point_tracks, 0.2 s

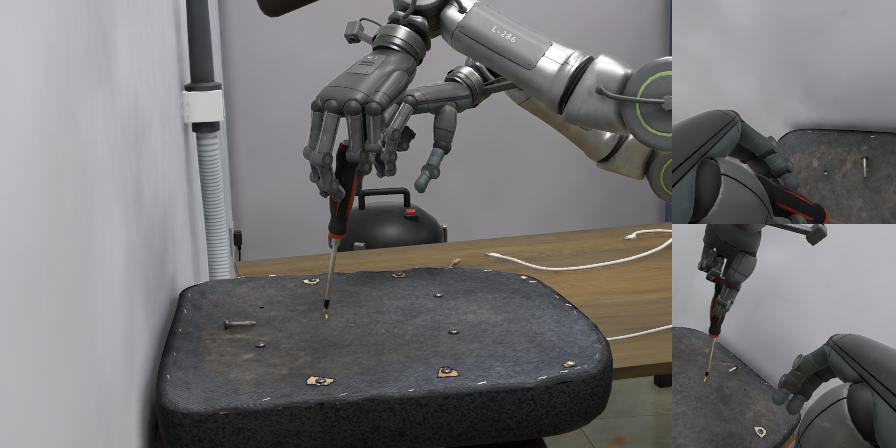R 97 -71 1564, -29 95 -15, -80 -32 -51, 44, tips 18 24 148, 28 86 149, 8 86 149, -12 48 79, -26 47 71. L 8 -48 1318, -5 98 19, 65 -12 75, 23, tips 18 -34 148, 29 -74 149, 8 -77 150, -12 -51 67, -26 -50 60. Camera 672, -4 -97 -23
0: (427.2, 92.9, 1.582)
1: (421.0, 180.0, 1.580)
2: (386.1, 164.2, 1.547)
3: (0.018, 0.024, 0.148)
4: (0.028, 0.086, 0.149)
5: (0.008, 0.086, 0.149)
6: (-0.012, 0.048, 0.079)
7: (-0.026, 0.047, 0.071)
10: (346.9, 80.7, 1.295)
11: (353.6, 180.9, 1.334)
12: (330.3, 184.1, 1.301)
13: (0.018, -0.034, 0.148)
14: (0.029, -0.074, 0.149)
15: (0.008, -0.077, 0.150)
16: (-0.012, -0.051, 0.067)
17: (-0.026, -0.050, 0.060)

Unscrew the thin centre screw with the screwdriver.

0: (427.3, 92.9, 1.582)
1: (421.1, 180.0, 1.580)
2: (386.1, 164.2, 1.547)
5: (0.008, 0.087, 0.148)
6: (-0.012, 0.048, 0.078)
7: (-0.025, 0.047, 0.071)
10: (339.4, 82.4, 1.288)
11: (353.6, 183.2, 1.327)
12: (315.4, 185.5, 1.300)
13: (0.017, -0.029, 0.148)
14: (0.028, -0.080, 0.149)
15: (0.008, -0.083, 0.149)
16: (-0.012, -0.050, 0.070)
17: (-0.026, -0.048, 0.063)
